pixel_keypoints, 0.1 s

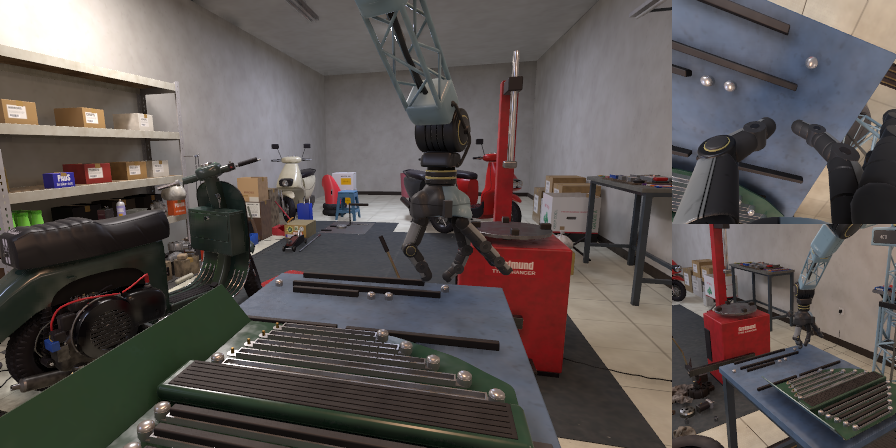R 206 95 816, 1 98 18, 100 -1 -1, 20, tips 0 -23 176, 30 124 157, 0 20 178, -30 125 157. Camera 1142, -2 -98 -18

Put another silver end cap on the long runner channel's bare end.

R613491530600576529622575529t500499500i500500500m500500500r500500500
